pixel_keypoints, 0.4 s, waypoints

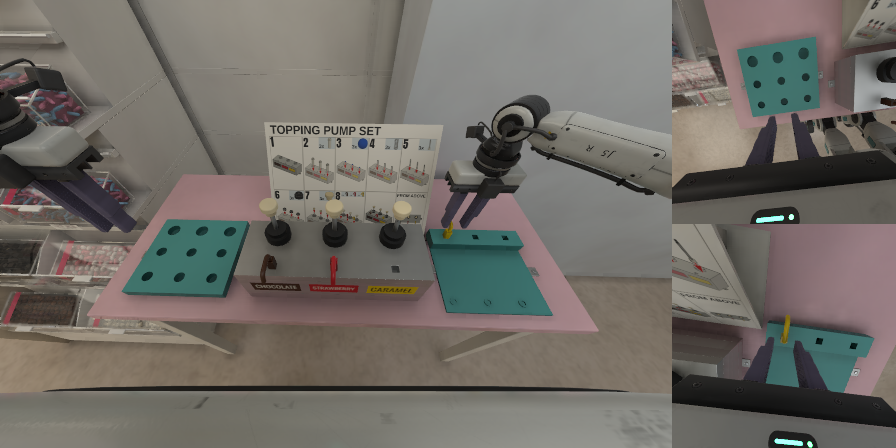R 300 -5 564, 0 64 77, 100 2 -2, 36. L -384 -1 389, 0 61 79, 100 2 -2, 28. Base. Head 0 52. Camera 513, 0 -61 -79

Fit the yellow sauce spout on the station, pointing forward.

R631462566600509556621510556 L209414500 E500500
